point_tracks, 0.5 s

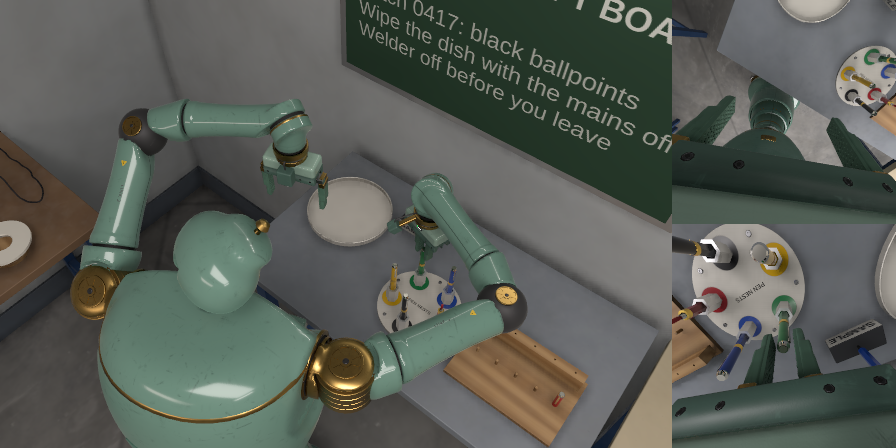R 209 64 1419, 3 61 79, -54 -65 53, 23. L -84 -61 1270, 3 61 79, 93 27 -24, 110. Base. Camera 2166, -3 -61 -79
0: (427.6, 218.4, 1.325)
1: (428.6, 255.8, 1.408)
2: (417.5, 243.7, 1.431)
10: (290.8, 154.6, 1.175)
11: (324.0, 202.1, 1.255)
12: (268.0, 186.4, 1.286)
base: (0.000, 0.000, 0.000)

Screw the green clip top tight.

0: (427.6, 218.7, 1.325)
1: (432.0, 249.3, 1.420)
2: (414.1, 250.4, 1.420)
10: (290.6, 154.6, 1.175)
11: (323.9, 202.1, 1.254)
12: (267.8, 186.4, 1.286)
